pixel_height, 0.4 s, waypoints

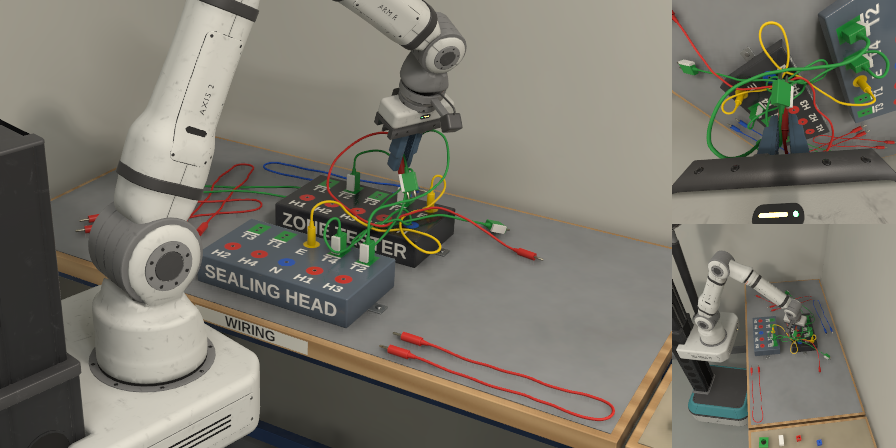R 113 637 1561, -18 94 29, -84 2 -55, 12. Base. Camera 805, 1 43 90, 100 -2 0

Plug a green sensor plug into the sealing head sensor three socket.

R423183143470496479488 B500500500
